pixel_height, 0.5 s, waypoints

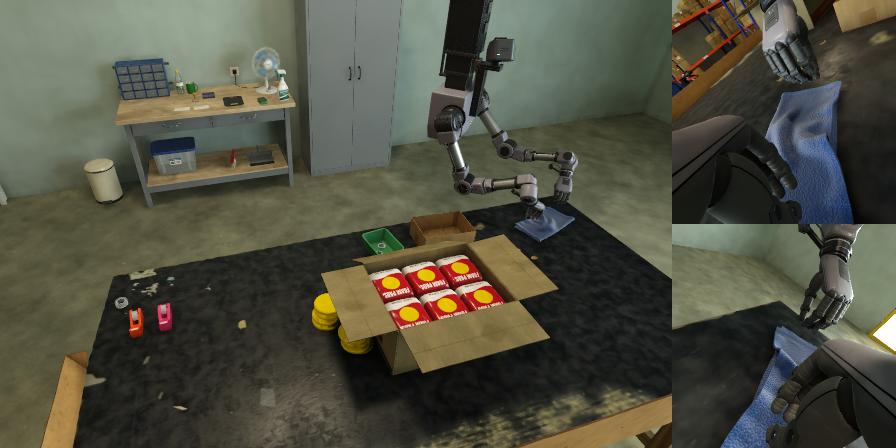R 986 1266 1834, -3 99 12, 85 -4 52, 10, tips 15 35 124, 22 59 125, 5 59 125, -12 59 122, -31 61 110. L 1178 1265 1970, -7 100 -2, 36 5 93, 10, tips 15 -34 124, 22 -60 126, 5 -59 125, -12 -60 122, -31 -60 110. Base. Camera 1340, 0 59 81, 100 0 0

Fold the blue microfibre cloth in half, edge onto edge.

R527215074500500500499t500500500i500500501m500501501r500500500l500500500 L553200076500500500499t500500500i500500500m500500499r500500500l500499500 B478503502
